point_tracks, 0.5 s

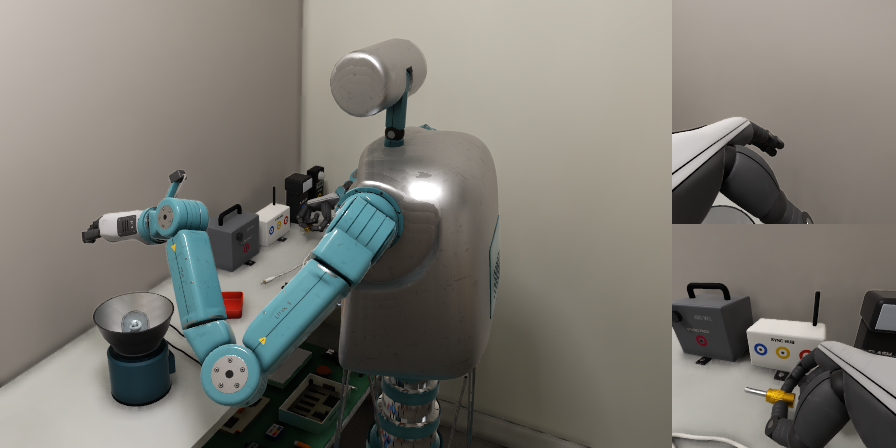R -81 22 1998, -35 91 -22, -87 -23 44, 3, tips 18 34 106, 19 58 108, 7 45 62. L -408 14 1310, -24 16 96, 97 -7 25, 96, tips 15 12 123, 21 -106 124, 4 -106 125. Base. Camera 878, 4 -91 -41
0: (321.8, 193.8, 2.025)
1: (310.6, 231.5, 1.993)
2: (303.9, 229.7, 2.003)
3: (0.018, 0.034, 0.106)
4: (0.019, 0.058, 0.108)
5: (0.007, 0.045, 0.062)
10: (118.3, 220.2, 1.195)
11: (153.6, 228.2, 1.325)
12: (90.6, 232.6, 1.296)
13: (0.015, 0.012, 0.123)
14: (0.021, -0.106, 0.124)
15: (0.004, -0.106, 0.125)
base: (0.000, 0.000, 0.000)

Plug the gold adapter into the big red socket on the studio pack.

0: (332.2, 202.7, 1.989)
1: (312.0, 238.4, 1.971)
2: (307.8, 236.0, 1.985)
3: (0.018, 0.041, 0.102)
4: (0.020, 0.051, 0.104)
10: (118.3, 220.4, 1.195)
11: (153.5, 228.4, 1.325)
12: (90.5, 232.7, 1.296)
